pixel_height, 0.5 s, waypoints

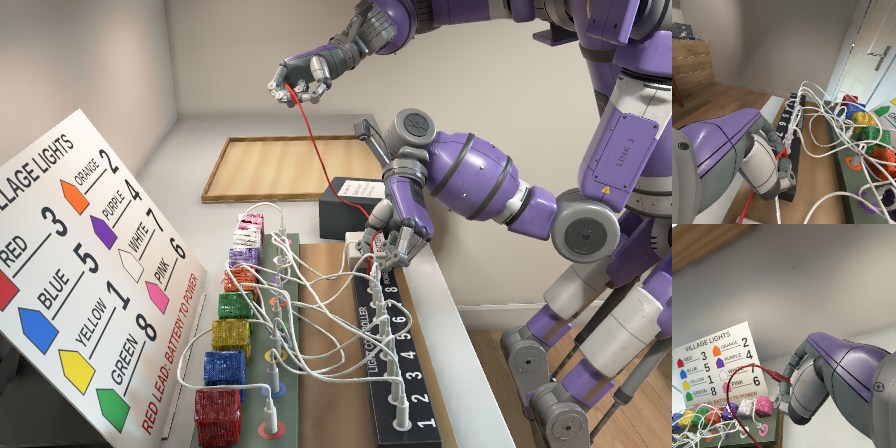R -73 238 1030, -16 57 -80, -98 0 19, 0, tips 18 36 105, 19 55 106, 7 45 63, -10 43 56. L 41 403 769, -56 75 -35, -52 1 86, 0, tips 19 -35 107, 19 -55 109, 7 -44 63, -10 -43 56. Base. Camera 465, -1 40 92, 100 1 0

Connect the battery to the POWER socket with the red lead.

R292104227t501514494i505483485m500500500r500500500 L368271055500500499499t501478486i505522484m500500500r500500500 B500500500
